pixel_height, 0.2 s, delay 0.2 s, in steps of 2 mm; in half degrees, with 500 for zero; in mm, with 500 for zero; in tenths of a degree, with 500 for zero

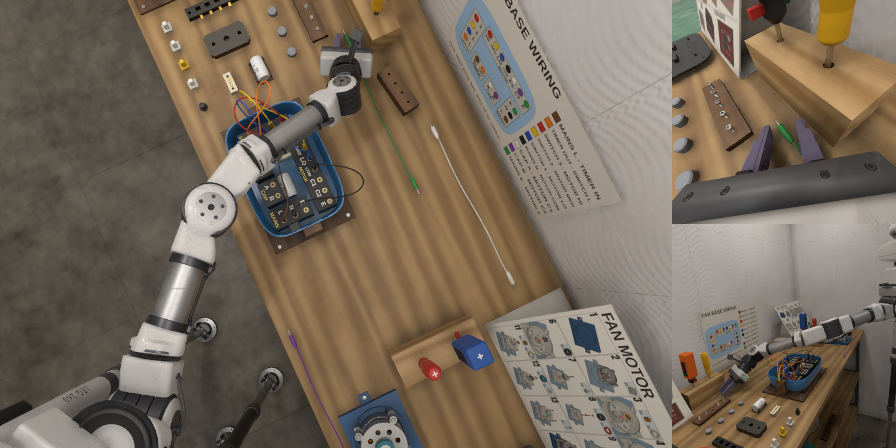R 30 1078 528, 5 58 81, 100 -1 -5, 33. Base. Camera 1943, 0 100 9, 100 0 0

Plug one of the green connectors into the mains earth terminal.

R347039431500500501467 B500500500
